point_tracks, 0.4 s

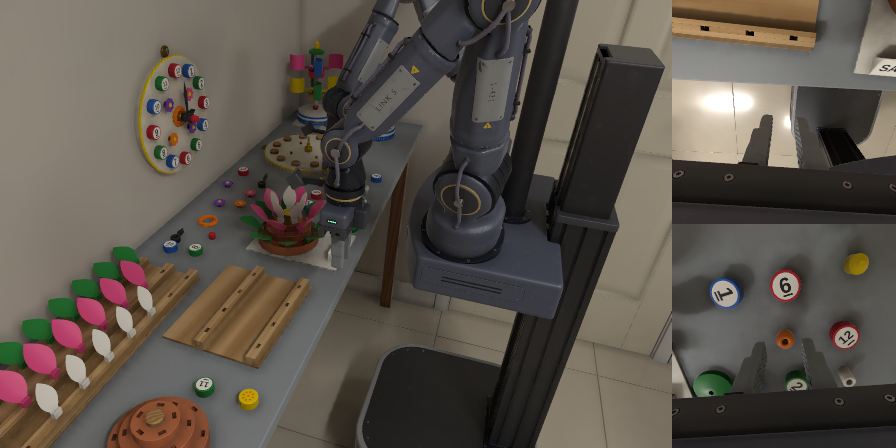R 3 -90 1351, -4 85 53, 34 -49 81, 35. L 8 59 961, -4 85 53, 34 -49 81, 23. Base. Camera 680, 4 -85 -53
0: (338.2, 144.1, 1.287)
1: (332.5, 192.4, 1.328)
2: (339.8, 183.0, 1.373)
10: (342.7, 198.0, 0.897)
11: (343.5, 249.4, 0.978)
12: (335.6, 262.0, 0.944)
base: (0.000, 0.000, 0.000)

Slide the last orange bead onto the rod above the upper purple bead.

0: (337.8, 144.1, 1.289)
1: (332.2, 192.4, 1.330)
2: (339.5, 183.0, 1.374)
10: (342.7, 197.6, 0.899)
11: (343.4, 249.0, 0.980)
12: (335.6, 261.6, 0.945)
